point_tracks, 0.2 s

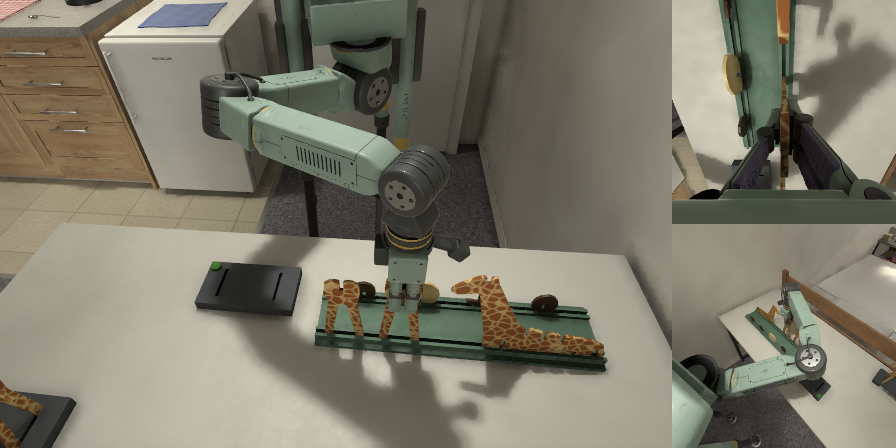R 109 124 681, 6 72 69, -12 69 -71, 5. Base. Camera 704, -5 -72 -69
0: (406.4, 248.9, 0.599)
1: (401.9, 292.5, 0.690)
2: (401.7, 305.2, 0.672)
base: (0.000, 0.000, 0.000)

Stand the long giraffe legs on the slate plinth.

0: (406.7, 237.8, 0.585)
1: (402.0, 285.1, 0.675)
2: (401.9, 295.1, 0.661)
